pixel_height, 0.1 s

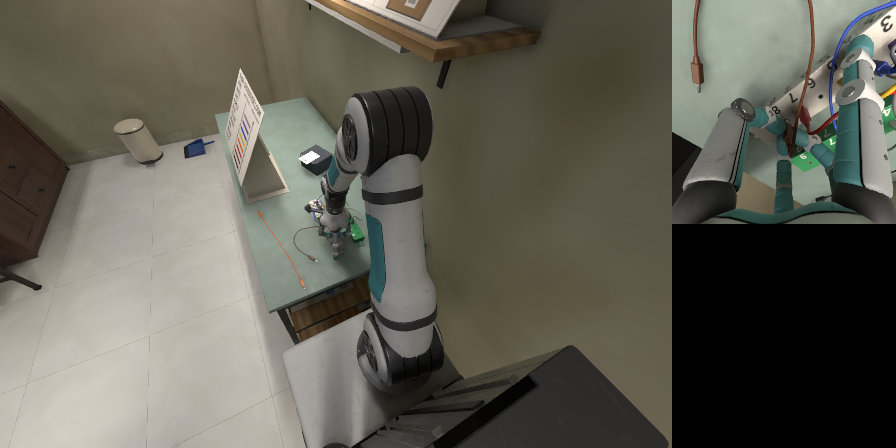R -3 744 543, 0 100 0, 94 0 33, 4, tips 0 -11 132, 98 -32 141, 7 10 133, -5 6 131, -90 -29 145. Base. Head -25 51. Camera 780, 0 78 63, 100 0 0

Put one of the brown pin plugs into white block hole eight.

R334235033500500500496t500509493i502499499m494490492r504495495l500500500 B500500500
